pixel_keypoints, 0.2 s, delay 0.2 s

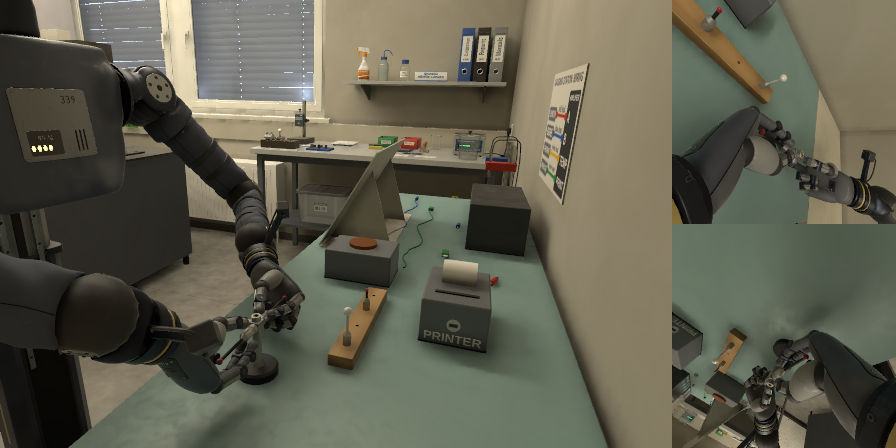R -125 153 564, 39 -17 90, 4 98 17, 17, tips 12 31 124, 24 62 125, 5 64 125, -10 41 59, -22 41 53. L -104 136 624, -19 28 -94, -82 -57 0, 3, tips 15 -36 124, 24 -53 125, 7 -56 125, -10 -43 56, -22 -42 51. Camera 1244, 2 -96 -29

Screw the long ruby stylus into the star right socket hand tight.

R348741498407645498410686502t503499500i499503500m500500500r500499504l500499505 L454585502426629502436640503t501485495i498506497m499509495r500500500l501500500
